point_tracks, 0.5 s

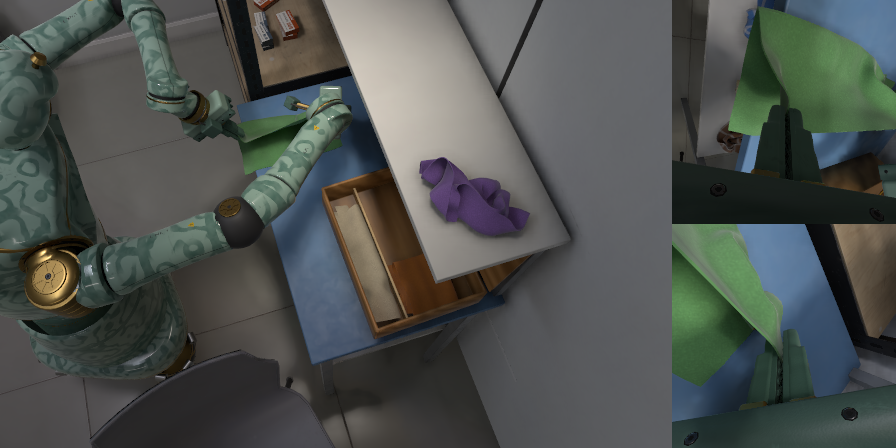R -10 -268 1292, 1 -27 96, 3 -96 -27, 2. L -225 -207 1262, 52 25 82, 79 -50 -36, 2. Base. Camera 1144, 0 -40 -92
0: (329.3, 112.2, 1.176)
1: (330.5, 113.2, 1.294)
2: (330.7, 103.7, 1.289)
10: (198.5, 110.7, 1.164)
11: (240.0, 129.7, 1.258)
12: (233.0, 135.0, 1.266)
base: (0.000, 0.000, 0.000)

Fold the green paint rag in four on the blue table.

0: (334.6, 123.2, 1.185)
1: (334.1, 126.9, 1.305)
2: (334.0, 118.0, 1.300)
10: (205.2, 129.4, 1.175)
11: (245.1, 147.0, 1.270)
12: (238.5, 151.6, 1.277)
